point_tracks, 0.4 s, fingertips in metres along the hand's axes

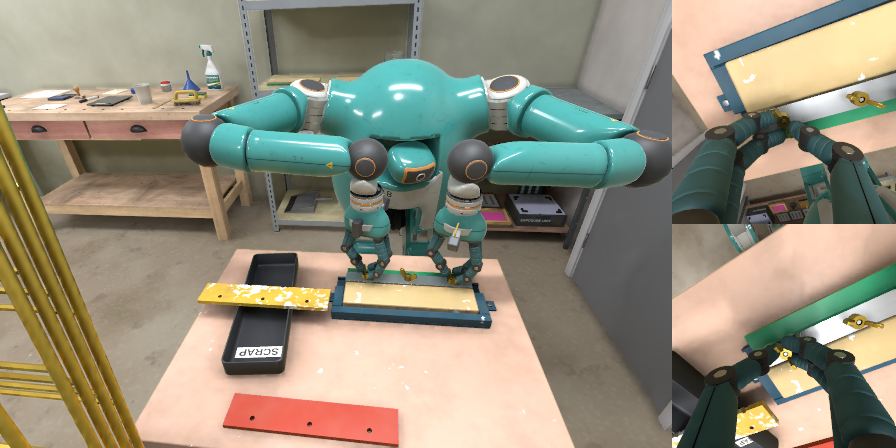R 62 89 745, 4 85 53, 86 24 -45, 6, tips 0 -13 145, 12 5 144, -12 15 147. L 231 95 723, 5 84 54, -89 -21 41, 6, tips 0 13 145, 12 -14 147, -12 -5 144. Base. Camera 525, -4 -84 -53
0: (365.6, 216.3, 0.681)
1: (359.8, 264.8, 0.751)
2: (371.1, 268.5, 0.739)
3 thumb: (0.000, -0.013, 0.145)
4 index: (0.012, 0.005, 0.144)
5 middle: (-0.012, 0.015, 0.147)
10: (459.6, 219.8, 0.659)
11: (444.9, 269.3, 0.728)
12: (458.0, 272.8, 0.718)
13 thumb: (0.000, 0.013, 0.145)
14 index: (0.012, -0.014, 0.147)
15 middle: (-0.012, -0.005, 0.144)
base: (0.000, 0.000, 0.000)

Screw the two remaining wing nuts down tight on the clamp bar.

0: (366.9, 217.2, 0.680)
1: (363.0, 265.3, 0.750)
2: (370.0, 269.9, 0.737)
3 thumb: (0.000, -0.006, 0.142)
4 index: (0.012, 0.006, 0.144)
5 middle: (-0.012, 0.009, 0.145)
10: (460.4, 220.7, 0.658)
11: (447.7, 269.8, 0.728)
12: (456.8, 274.3, 0.716)
13 thumb: (0.000, 0.006, 0.142)
14 index: (0.012, -0.005, 0.144)
15 middle: (-0.012, -0.006, 0.145)
